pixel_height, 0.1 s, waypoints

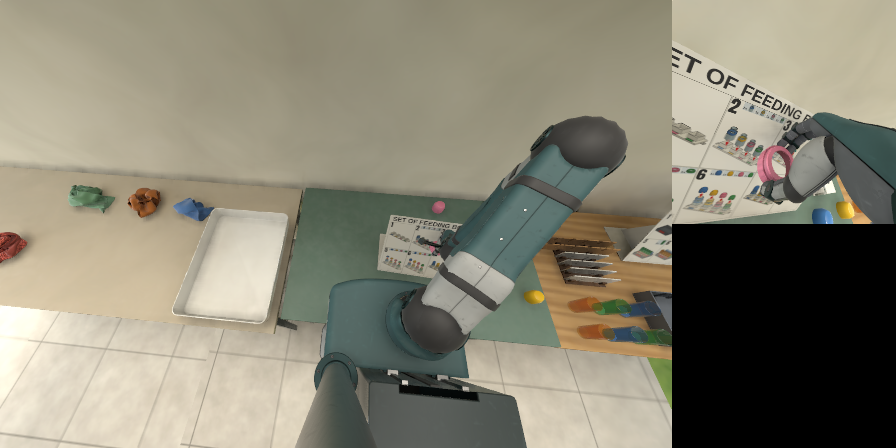R 397 810 325, 0 100 0, 64 0 77, 51, tips 15 13 125, 24 79 125, 6 79 125. Base. Camera 1037, 0 88 47, 100 0 0

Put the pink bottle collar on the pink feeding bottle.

R437247220500500500485t500505500i500498499m500498499 B500500500
